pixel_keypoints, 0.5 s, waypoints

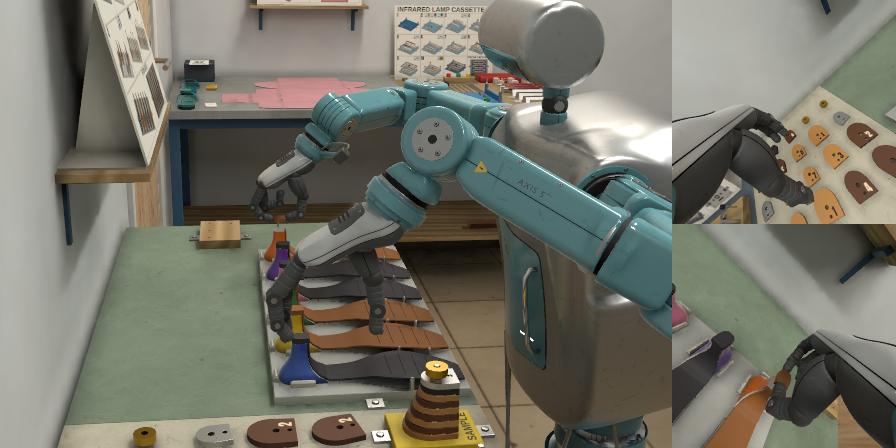R -105 -2 1616, -2 95 32, -99 2 -12, 10, tips 17 29 106, 18 64 108, 7 44 64. L -5 105 918, -2 95 32, 99 -2 12, 80, tips 15 1 125, 24 -94 125, 7 -94 125. Base. Camera 602, 2 -95 -32

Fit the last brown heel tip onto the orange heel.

R442408502448502501437503502t500502499i501496499m500500500 L496486500542645500445650500t500500500i500500500m500500500
